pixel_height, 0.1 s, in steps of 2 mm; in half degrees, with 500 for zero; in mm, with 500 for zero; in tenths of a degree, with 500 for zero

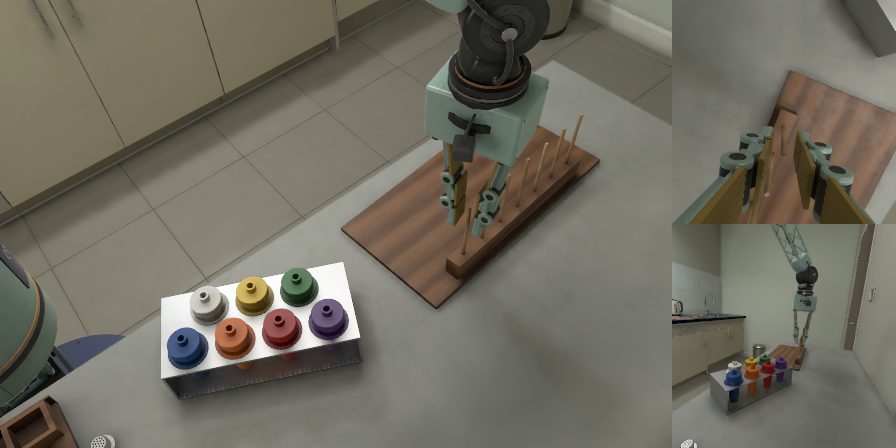R 133 682 538, 0 100 0, -83 0 56, 25. Base. Camera 1633, -7 79 61, 100 9 0

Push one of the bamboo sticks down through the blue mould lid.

R467213475500500499499
